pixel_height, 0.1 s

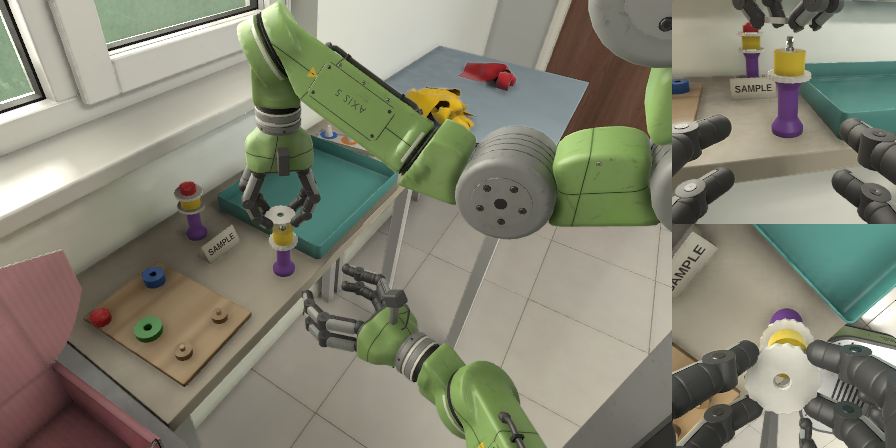R -62 421 517, -1 100 -1, 97 1 22, 27, tips 19 -22 146, 18 21 146, -18 20 146, -18 -22 146. L 19 502 430, -69 10 71, 72 0 70, 65, tips 18 41 147, 18 -40 147, -18 -40 147, -18 40 147. Base. Camera 548, 4 65 76, 100 -6 0

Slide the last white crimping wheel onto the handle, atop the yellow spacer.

R281211127500500500485t499512496i500483494m500483494r500517494 L329292046500500500501t500501500i500500500m500500500r500500500 B500500500
